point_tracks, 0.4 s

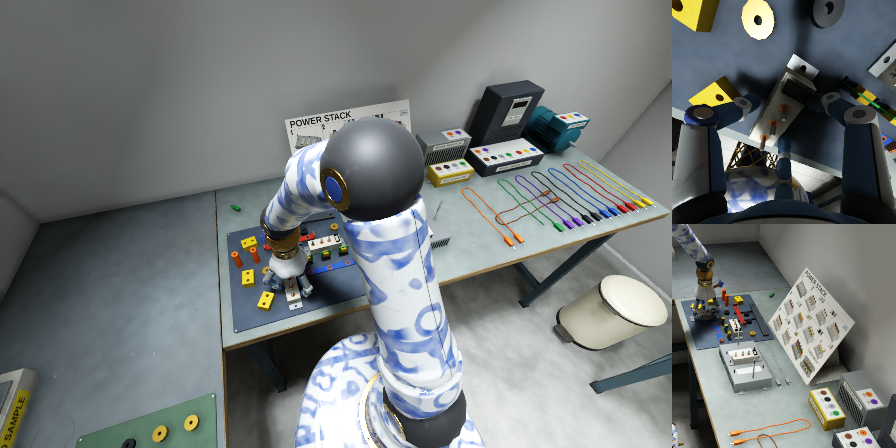R -113 156 740, -1 65 76, 95 -22 20, 61, tips 0 -39 146, 33 19 147, -33 19 146. Base. Camera 690, 0 -65 -76
0: (286.8, 256.1, 0.649)
1: (277.3, 285.6, 0.732)
2: (307.2, 277.5, 0.748)
3: (0.000, -0.039, 0.146)
4: (0.033, 0.019, 0.147)
5: (-0.033, 0.019, 0.146)
base: (0.000, 0.000, 0.000)

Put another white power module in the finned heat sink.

0: (286.8, 256.1, 0.649)
1: (281.6, 284.4, 0.734)
2: (302.9, 278.6, 0.746)
3: (0.000, -0.027, 0.146)
4: (0.023, 0.013, 0.147)
5: (-0.023, 0.013, 0.146)
